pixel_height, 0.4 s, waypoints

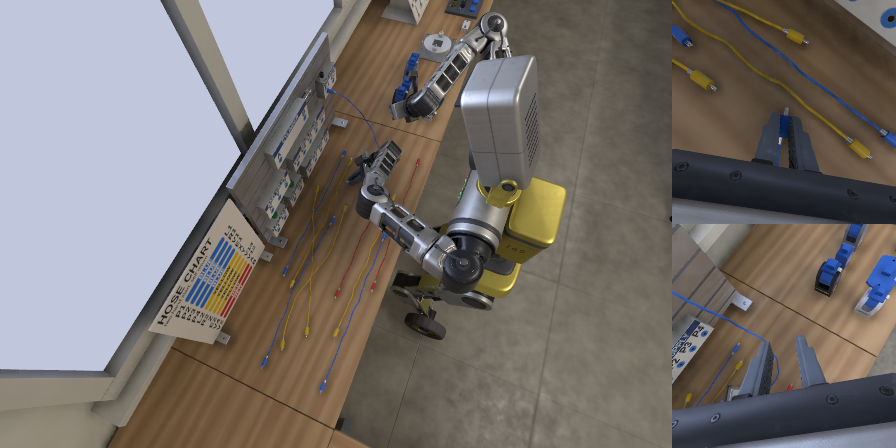R 156 898 817, -23 77 60, 93 0 36, 27. L -5 1126 683, -64 77 -6, -10 0 100, 12. Base. Camera 1155, -5 91 41, 100 6 0

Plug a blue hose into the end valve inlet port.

R397109257 L351181017500500500488
